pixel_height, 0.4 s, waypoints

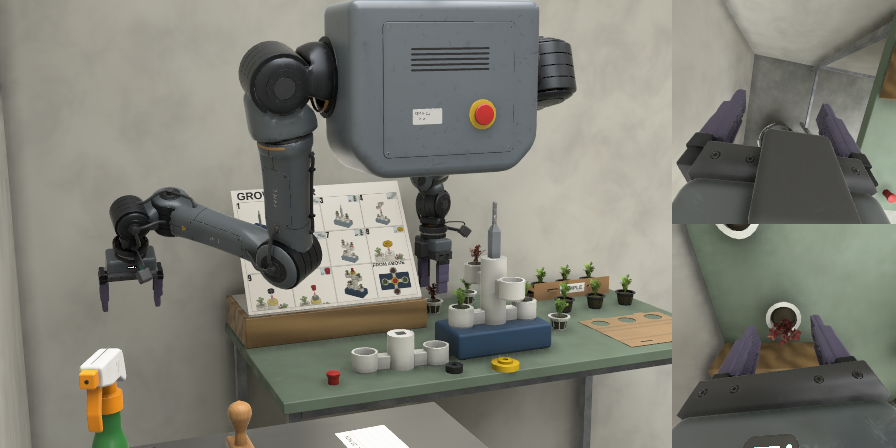R 234 550 2117, 0 100 -1, 48 0 -88, 66. L -430 473 1734, -14 90 41, 95 0 32, 94. Base. Camera 624, 0 18 98, 100 2 0

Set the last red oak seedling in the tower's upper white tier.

R432297040501500500500 L130300151 B500500500
